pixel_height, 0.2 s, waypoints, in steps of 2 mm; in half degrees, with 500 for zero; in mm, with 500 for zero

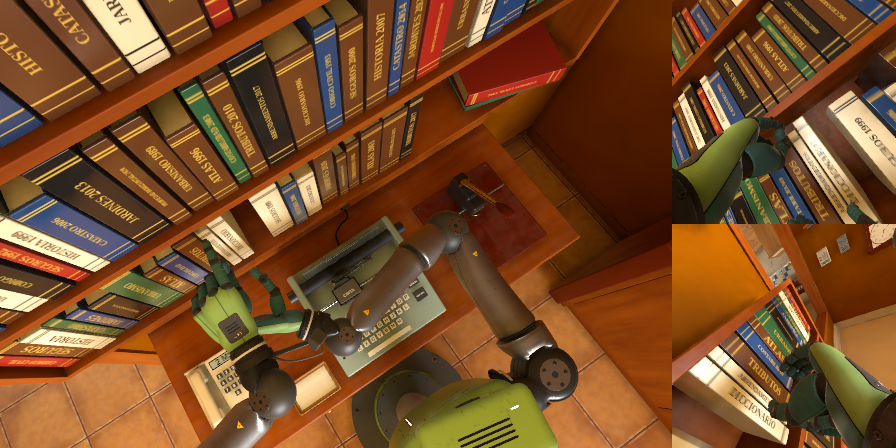R -230 851 158, -53 -33 78, -83 6 -55, 46, tips 15 16 124, 21 77 125, 4 77 125, -13 78 122, -27 80 109. L -246 753 158, -46 53 71, 28 85 -45, 0, tips 33 -78 95, 29 -110 122, 5 -40 64, -10 -38 59, -22 -37 55. Camera 2252, -5 95 31, 100 6 0

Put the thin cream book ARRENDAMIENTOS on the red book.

R242282700500500500501t500500500i500500500m500500500r500500500l500500500 L213266749t500500500i500500500m500500501r500500500l501500500
